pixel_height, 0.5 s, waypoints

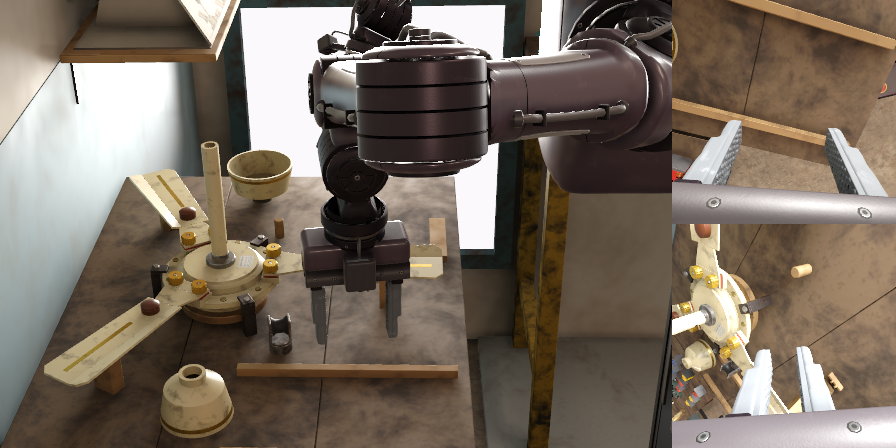R -29 715 1452, -39 79 -48, 55 62 56, 20. L 0 718 1001, 0 100 1, 99 0 12, 67. Base. Camera 861, -2 50 86, 100 3 0

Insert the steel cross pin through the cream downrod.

R364158092524433566500 L355327143500500500500 B500500500
